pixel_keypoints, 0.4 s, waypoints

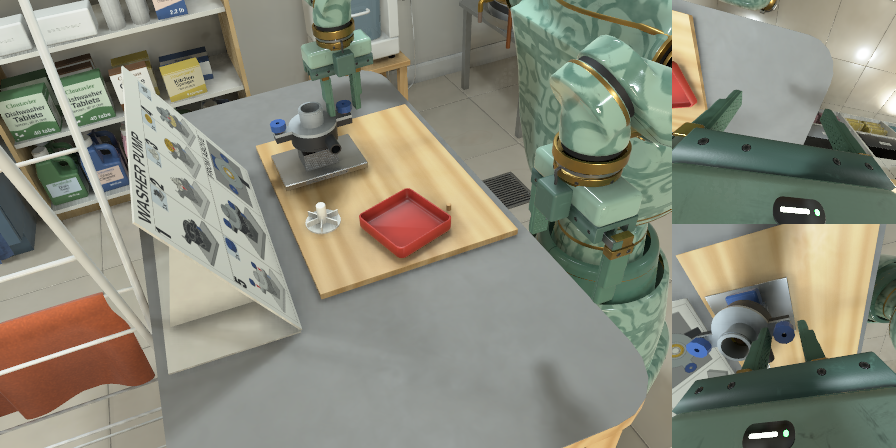R 14 -214 1055, 12 74 66, 93 -31 18, 38. L 262 35 661, 11 74 66, 31 60 -74, 110. Base. Camera 658, -11 -75 -66

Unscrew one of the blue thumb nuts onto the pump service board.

R498227500501323503511318497 L748417500 B500500500
